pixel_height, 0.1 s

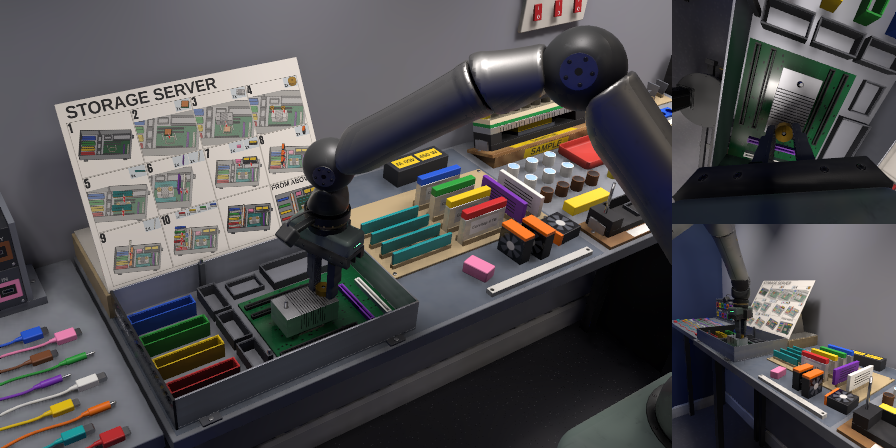R 13 760 910, -1 100 -1, -82 0 58, 23. Camera 825, 2 57 82, 100 -4 0

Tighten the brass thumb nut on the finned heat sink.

R323285064500554498490
